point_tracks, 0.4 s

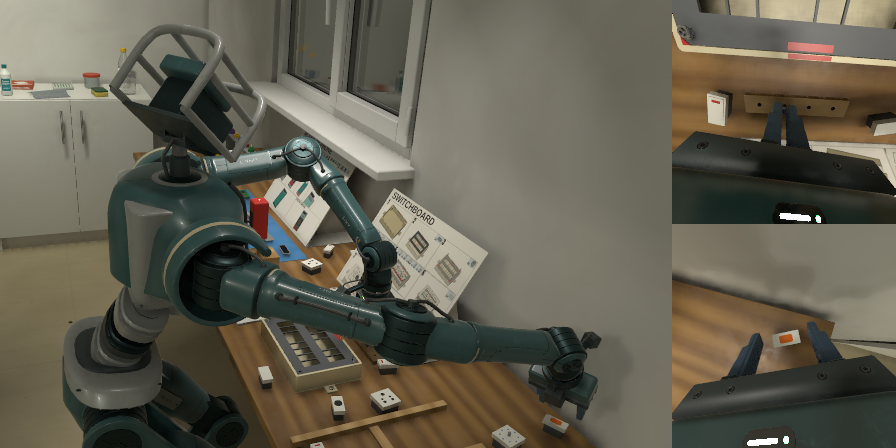R 437 348 1201, 25 65 72, 78 30 -55, 62. L 75 261 1424, -9 92 39, -26 -40 88, 8. Base. Camera 814, 9 -92 -38
0: (561.6, 373.4, 1.115)
1: (540.4, 393.5, 1.223)
2: (582.2, 413.0, 1.178)
10: (373.7, 291.2, 1.377)
11: (365.9, 333.6, 1.436)
12: (369.5, 340.4, 1.412)
base: (0.000, 0.000, 0.000)

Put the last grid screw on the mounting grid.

10: (365.1, 279.1, 1.336)
11: (357.9, 324.1, 1.392)
12: (360.5, 329.0, 1.374)
